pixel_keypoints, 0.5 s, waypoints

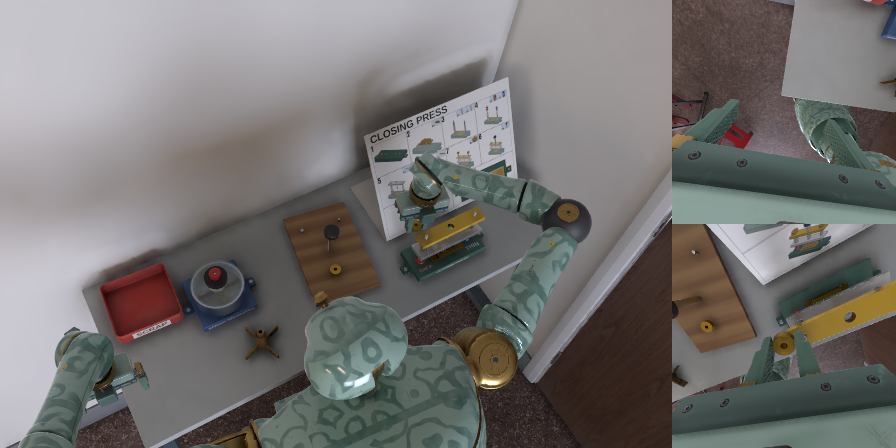R 187 2 1644, -5 52 85, 96 -21 18, 26. L -425 328 1345, -4 53 85, 91 -34 25, 110. Base. Camera 1559, 3 -53 -85

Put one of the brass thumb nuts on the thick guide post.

R597456503585500504594498501 L263722500 B500500500
